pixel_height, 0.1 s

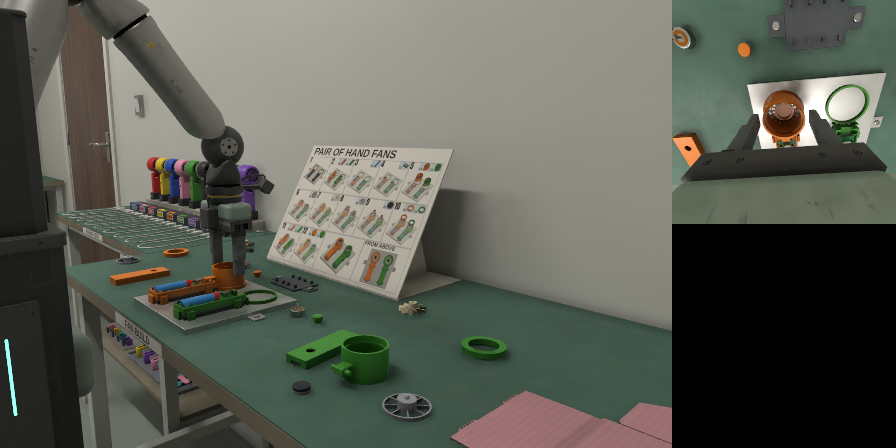R -208 252 977, 0 100 0, 65 0 -76, 70. Base. Camera 304, 0 18 98, 100 1 0

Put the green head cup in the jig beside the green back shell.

R229250081500500500500 B500500500
